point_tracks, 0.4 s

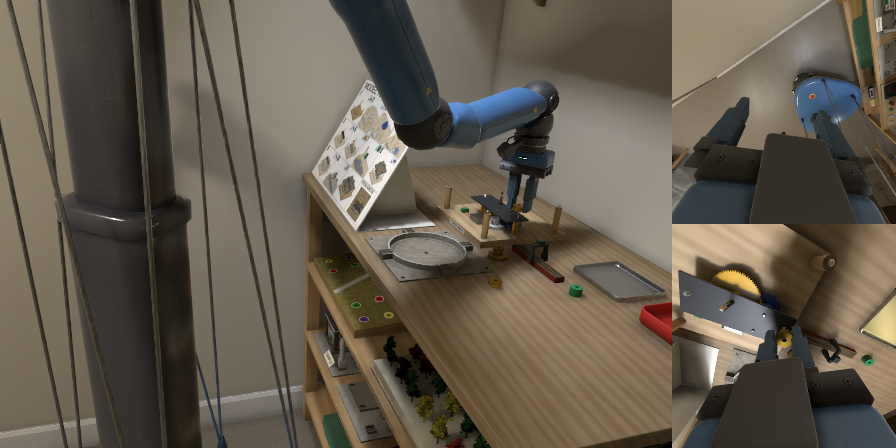R 393 -42 1219, -4 92 39, 78 27 -57, 24. L -493 -170 1360, -4 92 39, 91 19 -36, 94. Base. Camera 1367, 4 -92 -39
0: (528.2, 148.8, 1.172)
1: (508.8, 200.7, 1.231)
2: (528.4, 205.9, 1.206)
10: (123.2, 101.1, 1.313)
11: (147.6, 155.1, 1.340)
12: (110.0, 148.1, 1.380)
base: (0.000, 0.000, 0.000)

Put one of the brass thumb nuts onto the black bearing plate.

0: (527.7, 149.7, 1.173)
1: (513.6, 202.9, 1.225)
2: (522.6, 205.3, 1.214)
10: (123.2, 101.2, 1.313)
11: (147.6, 155.2, 1.340)
12: (110.0, 148.2, 1.380)
